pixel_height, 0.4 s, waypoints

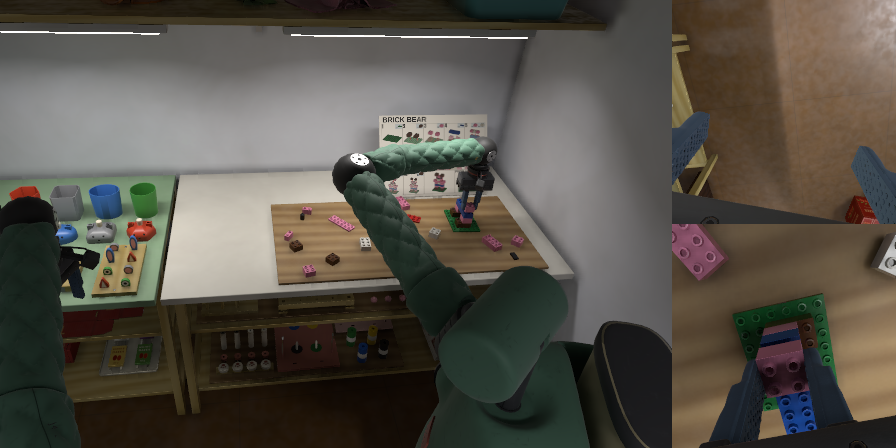R 506 974 1504, 0 100 0, -100 0 -9, 30. L -474 745 713, 0 100 0, -18 0 -98, 110. Base. Camera 1071, 3 58 81, 100 -6 0

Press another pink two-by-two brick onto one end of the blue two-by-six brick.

R468206092500499499470 L059313326 B500500500
